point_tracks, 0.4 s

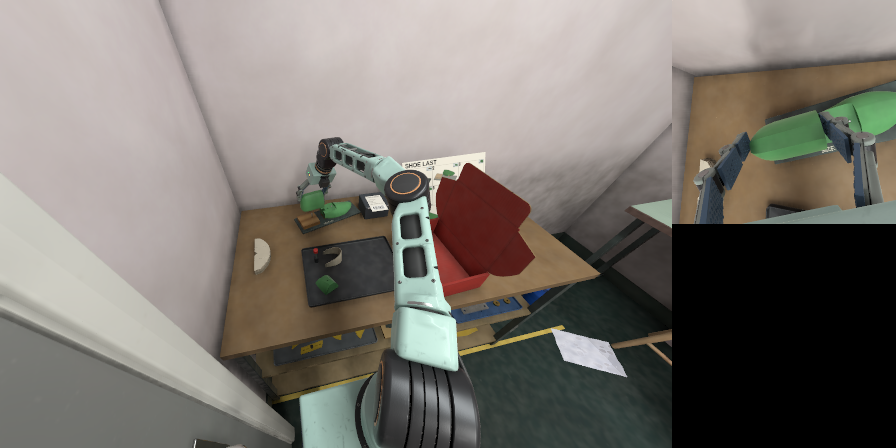R -107 -124 970, -33 45 83, 87 -20 45, 98. Base. Head -13 43. Camera 1526, 0 -73 -68
0: (317.6, 177.3, 0.870)
1: (297.3, 196.4, 0.943)
2: (322.5, 192.5, 0.997)
base: (0.000, 0.000, 0.000)
head: (-0.220, 0.751)

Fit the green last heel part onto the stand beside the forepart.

0: (317.7, 179.1, 0.875)
1: (298.5, 197.5, 0.950)
2: (321.1, 194.0, 1.000)
